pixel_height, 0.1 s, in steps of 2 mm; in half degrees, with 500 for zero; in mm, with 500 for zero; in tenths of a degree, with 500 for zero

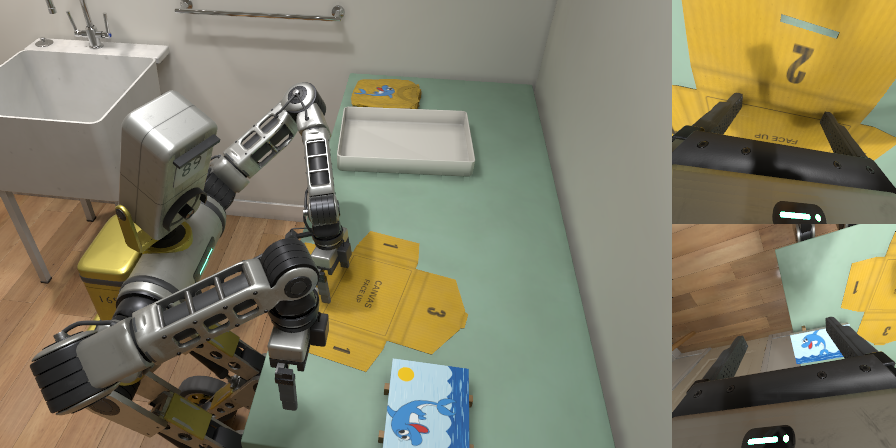R -61 707 480, 0 100 0, 16 0 99, 110. L -8 962 892, 11 99 -4, 36 0 93, 110. Base. Camera 1777, -1 66 75, 100 1 0

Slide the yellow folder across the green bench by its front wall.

R298366535 L328281404501498502501 B500500500
